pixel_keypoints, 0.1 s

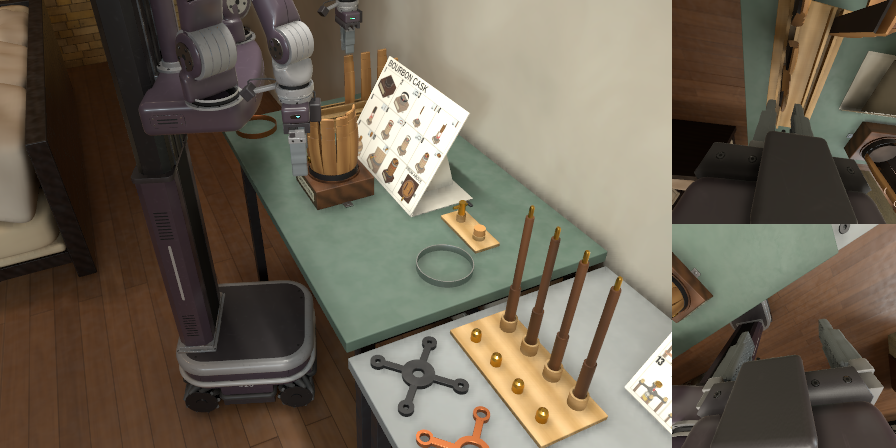R -70 -134 1137, 4 80 60, 4 60 -80, 94. L 38 -573 1878, 3 80 60, 35 55 -75, 24. Base. Camera 1684, -4 -80 -60

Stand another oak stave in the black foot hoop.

R459312500464376500463419500 L510184503 B500500500
